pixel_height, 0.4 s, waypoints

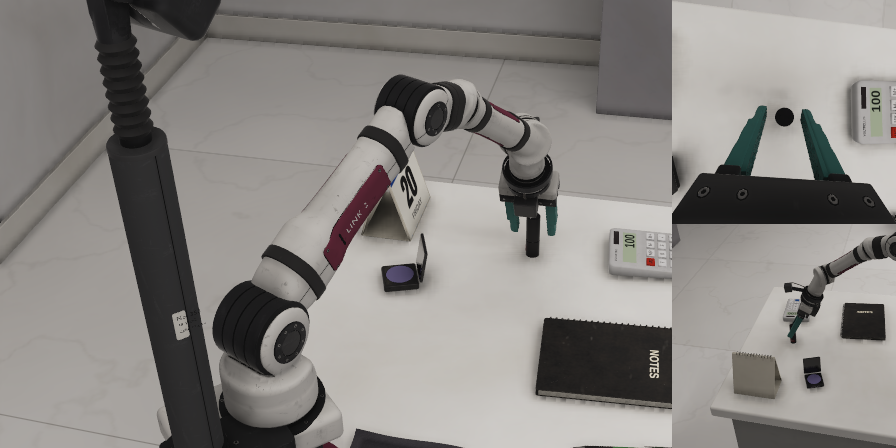R 224 999 1399, 13 89 43, 96 0 -30, 44. Camera 1053, -4 57 82, 100 8 0

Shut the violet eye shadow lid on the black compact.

R532216073499500500500
